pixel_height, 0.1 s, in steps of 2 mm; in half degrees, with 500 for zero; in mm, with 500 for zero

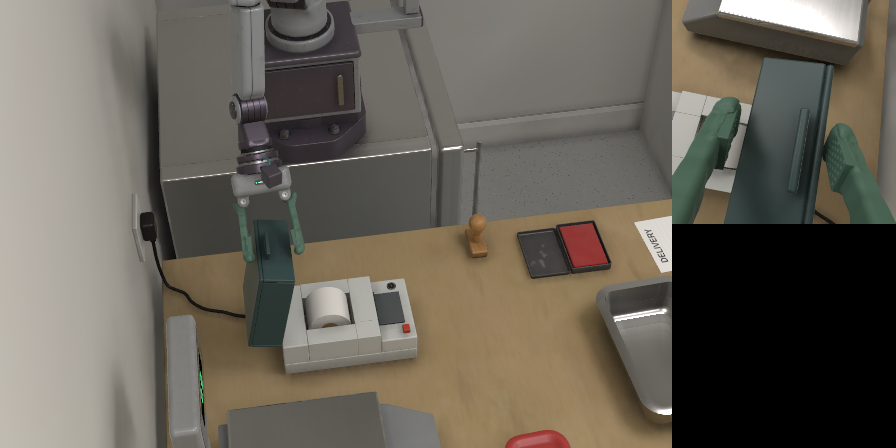R -148 1253 1168, 14 76 -63, -99 8 -12, 61. Camera 2278, -3 72 70, 100 4 0

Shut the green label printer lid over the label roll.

R297245511500499504496
